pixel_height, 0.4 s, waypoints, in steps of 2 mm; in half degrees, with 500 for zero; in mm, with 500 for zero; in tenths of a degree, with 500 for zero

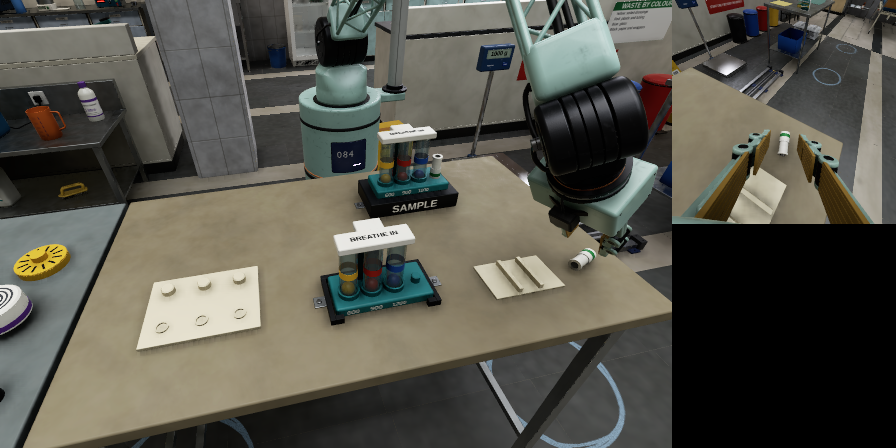R 447 420 492, 53 76 37, 57 0 -82, 54. Base. Camera 1369, -2 61 79, 100 2 0

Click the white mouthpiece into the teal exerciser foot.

R582254446500501500501 B500500500
